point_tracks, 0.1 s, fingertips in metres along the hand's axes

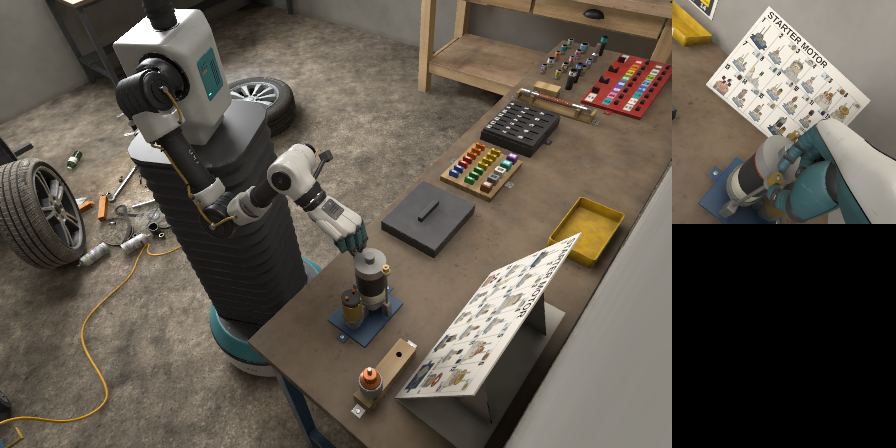R 38 49 997, 22 70 68, 81 26 -53, 8, tips 15 30 124, 15 64 125, 7 42 72, -10 40 65, -21 39 59. Base. Camera 970, -10 -67 -73
0: (340.5, 205.9, 0.915)
1: (346.6, 242.8, 1.004)
2: (356.9, 246.4, 0.989)
3 thumb: (0.015, 0.030, 0.124)
4 index: (0.015, 0.064, 0.125)
5 middle: (0.007, 0.042, 0.072)
6 ring: (-0.010, 0.040, 0.065)
7 little: (-0.021, 0.039, 0.059)
base: (0.000, 0.000, 0.000)

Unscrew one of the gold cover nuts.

0: (341.0, 205.2, 0.918)
1: (348.3, 241.5, 1.008)
2: (355.1, 248.3, 0.988)
5 middle: (0.007, 0.043, 0.074)
